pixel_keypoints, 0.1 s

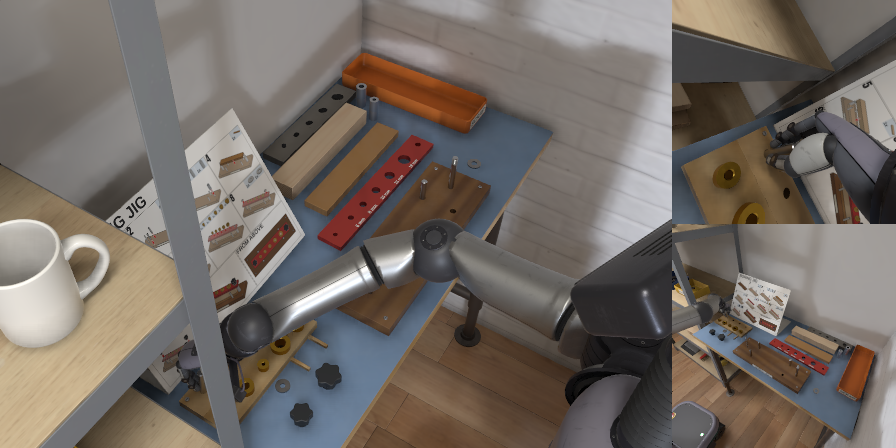R -221 262 1208, 0 67 74, -98 -17 15, 7, tips 13 28 105, 20 46 105, 5 49 105, -8 34 55. Base. Camera 1113, 0 -67 -74

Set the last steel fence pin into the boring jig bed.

R356673498372736498360732498t500507498i500500499m500496499r500500498 B500500500
